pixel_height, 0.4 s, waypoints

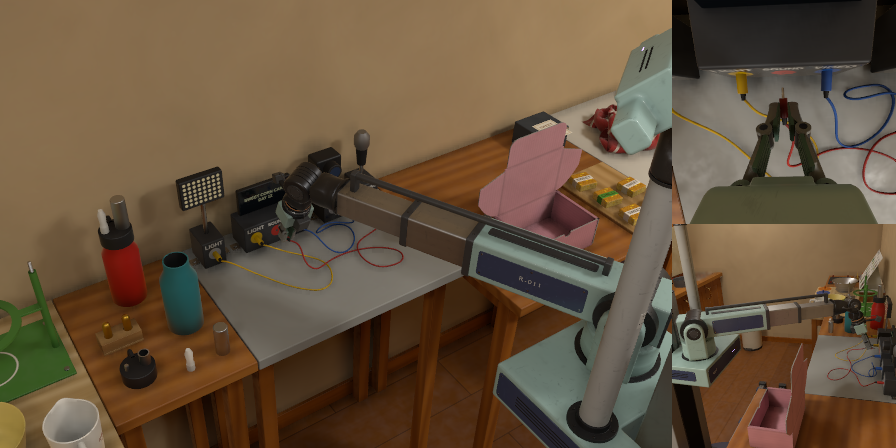R -122 1182 1483, -22 91 34, 84 0 54, 10. Base. Camera 1248, 0 61 79, 100 0 0

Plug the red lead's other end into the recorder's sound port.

R284234054500501500490
